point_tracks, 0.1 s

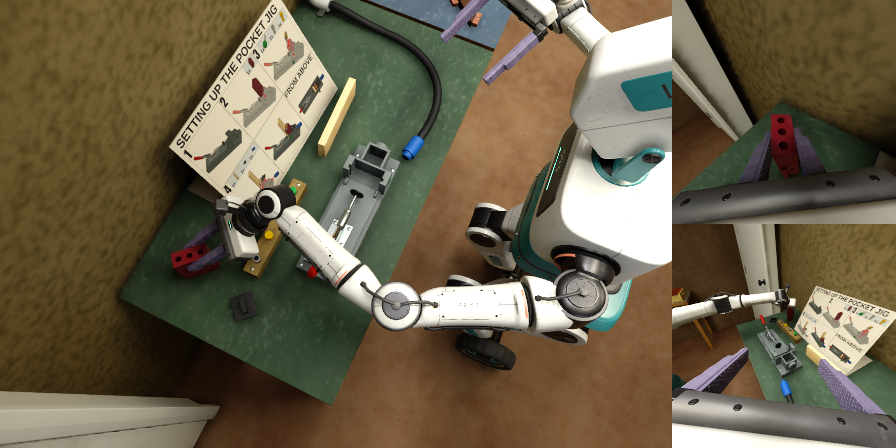R 264 -338 1061, -70 65 28, -51 -74 44, 128. L -310 71 1141, -75 44 49, -32 -90 31, 36. Base. Camera 2015, 0 -32 -95
0: (514.4, 9.0, 1.027)
1: (490.3, 77.6, 1.028)
2: (444.5, 33.4, 1.093)
10: (227.9, 231.8, 1.082)
11: (188.6, 243.9, 1.150)
12: (194.7, 267.6, 1.133)
base: (0.000, 0.000, 0.000)

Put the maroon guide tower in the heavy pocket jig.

10: (227.6, 230.4, 1.076)
11: (188.5, 244.7, 1.142)
12: (193.6, 264.2, 1.128)
